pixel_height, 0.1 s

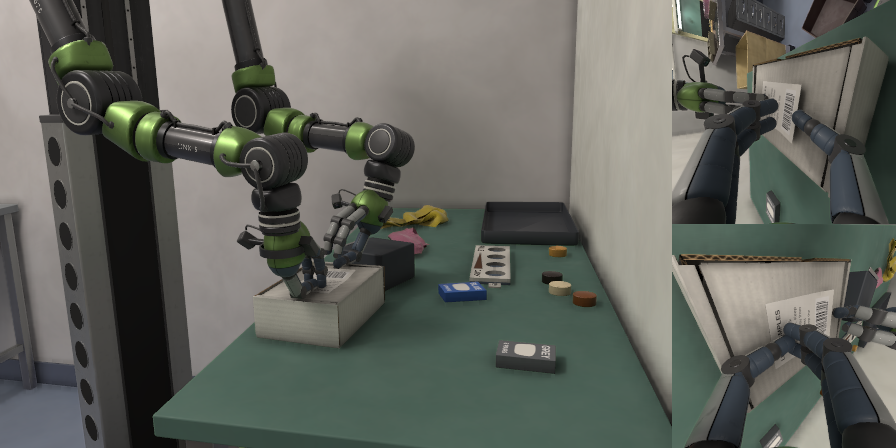R -51 296 938, 27 74 62, 28 -67 68, 0, tips 0 3 141, 12 8 148, -12 9 148. L -9 273 1041, -55 55 -63, 22 82 52, 16, tips 0 18 146, 12 -15 147, -12 -15 147. Base. Camera 374, -1 20 98, 100 4 0

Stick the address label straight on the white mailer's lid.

R310287072500500501500t500496502i500492497m500490496 L341246109504500498498t500497499i500500500m500500500 B500500500
